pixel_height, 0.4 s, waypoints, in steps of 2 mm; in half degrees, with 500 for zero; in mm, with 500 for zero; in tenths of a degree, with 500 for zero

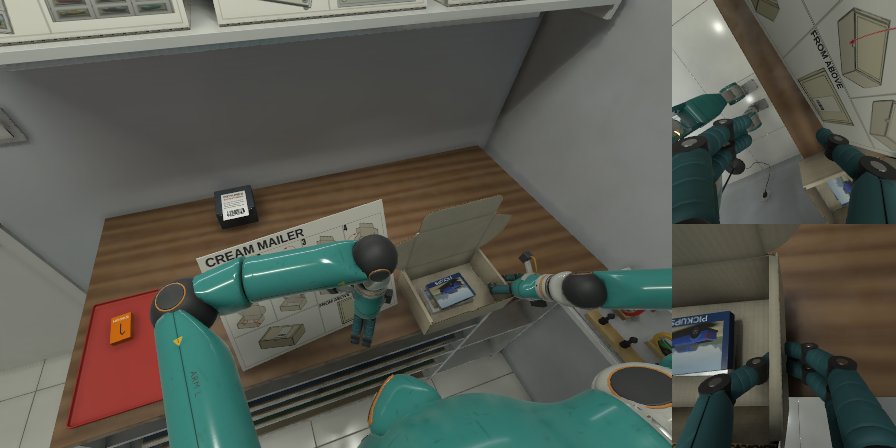R 443 728 414, -23 82 52, 95 6 32, 3, tips 0 -13 143, 12 7 145, -12 7 145. L 68 628 274, 2 100 1, 22 -1 97, 71, tips 0 44 146, 12 -43 147, -12 -44 147. Base. Camera 1605, 1 76 65, 100 -1 0

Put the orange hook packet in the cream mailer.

R495284438500500500497t500526485i500483492m500478488 L296339487500534501499t500501500m500500500 B500500500
